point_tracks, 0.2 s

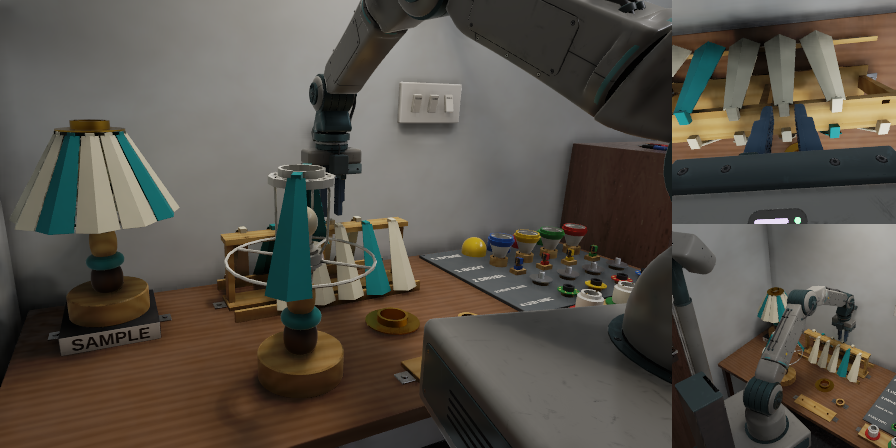R -11 -29 929, -2 96 27, 91 -10 41, 22. Base. Camera 1157, 2 -96 -26
0: (330.5, 148.3, 0.897)
1: (320.0, 209.5, 0.920)
2: (339.2, 207.7, 0.938)
base: (0.000, 0.000, 0.000)

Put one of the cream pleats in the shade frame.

0: (330.4, 153.6, 0.899)
1: (319.8, 214.4, 0.923)
2: (339.0, 212.5, 0.940)
